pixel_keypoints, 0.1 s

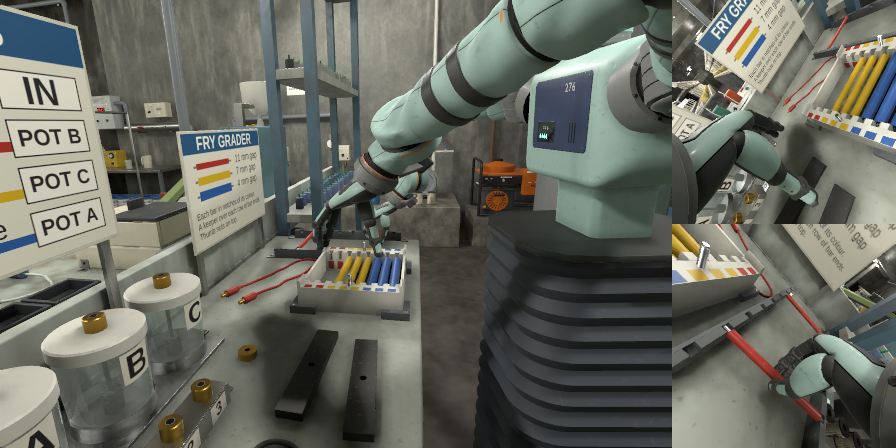R 118 46 1043, 4 97 25, -98 -2 22, 8, tips 13 30 105, 18 50 106, 4 51 105. L 21 35 575, 4 96 26, 85 11 -52, 81, tips 13 10 103, 18 -89 104, 3 -90 105. Base. Camera 1229, -4 -96 -26

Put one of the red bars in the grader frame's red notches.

R540448492543510493536510491t500506498i500496498m500499499 L510418500 B500500500
